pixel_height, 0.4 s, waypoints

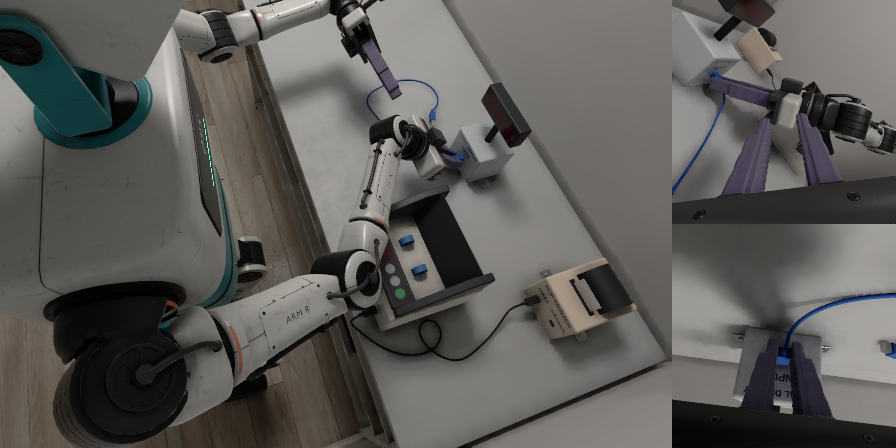R 322 757 511, 72 65 25, -33 0 94, 15. L 164 644 609, 46 16 -87, -35 -87 -34, 30. Base. Camera 797, 6 91 41, 100 -6 0

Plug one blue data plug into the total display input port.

R456158040500499499485 L393088151499500500500 B500500500
